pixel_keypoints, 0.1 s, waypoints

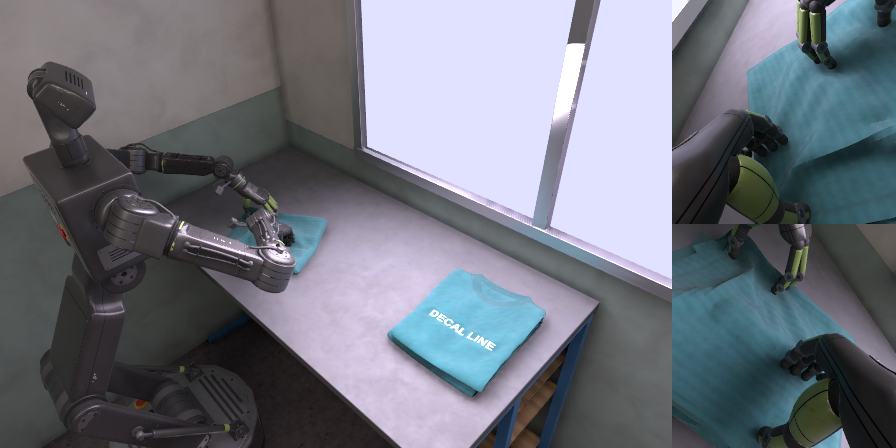R -189 87 1635, 8 80 60, 23 -60 77, 70, tips 15 4 124, 21 89 126, 4 89 125, -13 89 122, -28 91 108. L -264 -20 1782, 8 80 60, -98 -6 21, 70, tips 15 -4 124, 21 -89 125, 4 -89 125, -13 -90 122, -28 -90 109. Base. Camera 1061, -7 -80 -60

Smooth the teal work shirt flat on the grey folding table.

R437494500439551503446527498t500500500i500498500m500498500r500500500l500500500 L418448499413490498435491501t500500500i500502500m500500500r500500500l500499500 B500500500
